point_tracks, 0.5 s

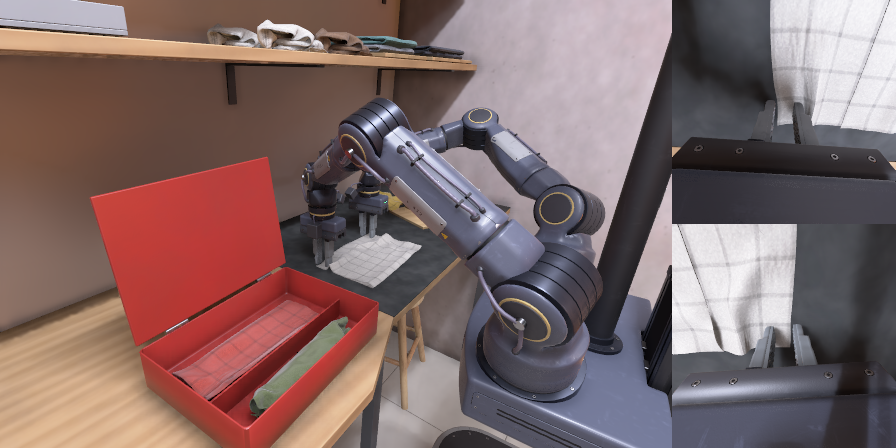R 97 26 1157, 1 94 35, -83 -19 53, 21. L -32 94 981, 1 94 35, 83 19 -53, 21. Base. Camera 471, 2 -93 -38
0: (367.6, 193.5, 1.115)
1: (372.7, 232.8, 1.146)
2: (360.9, 230.0, 1.168)
10: (321.5, 215.6, 0.939)
11: (329.2, 261.2, 0.970)
12: (316.2, 257.3, 0.992)
base: (0.000, 0.000, 0.000)

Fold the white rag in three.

0: (368.6, 194.0, 1.114)
1: (372.8, 233.1, 1.147)
2: (362.8, 230.7, 1.166)
10: (322.3, 216.6, 0.938)
11: (329.4, 261.8, 0.971)
12: (318.3, 258.5, 0.990)
